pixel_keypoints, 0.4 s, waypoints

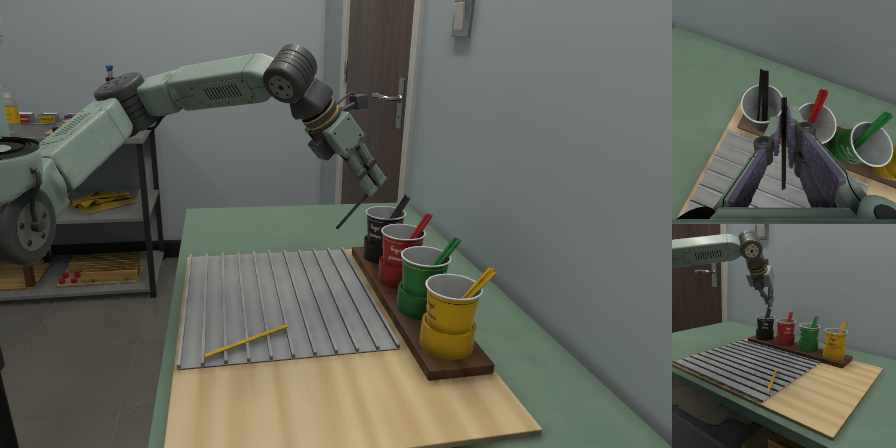R 63 -79 941, 55 64 54, 53 23 -82, 6. Base. Camera 455, 4 -94 -35

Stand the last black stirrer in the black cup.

R519352556557397559567402556 B500500500
